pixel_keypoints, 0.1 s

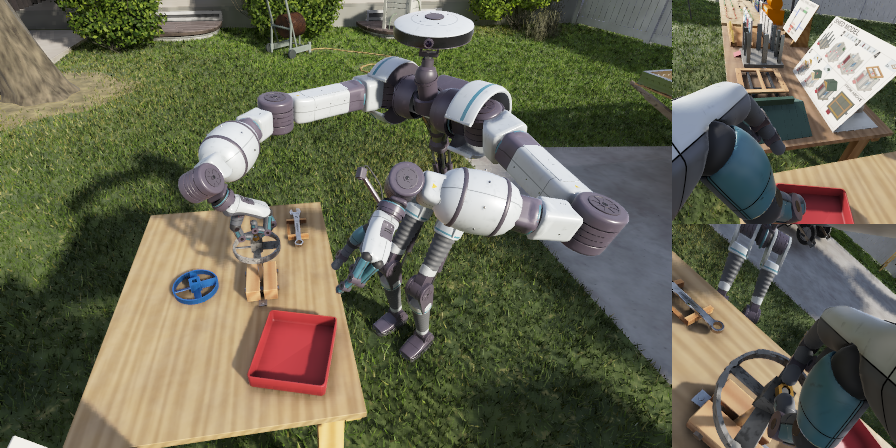R -230 44 1159, 0 81 58, 93 -21 30, 4, tips 25 40 133, 27 73 136, 9 55 79. L 10 113 889, -64 66 39, -13 -59 79, 34, tips 21 -20 153, 22 -95 154, 8 -54 93. Base. Camera 1786, 1 -81 -59

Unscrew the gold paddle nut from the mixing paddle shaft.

R415471500417523502423522500t500508496i501491496m500499501 L540523499502561502505589496t500500500i500500500m500500500 B500500500
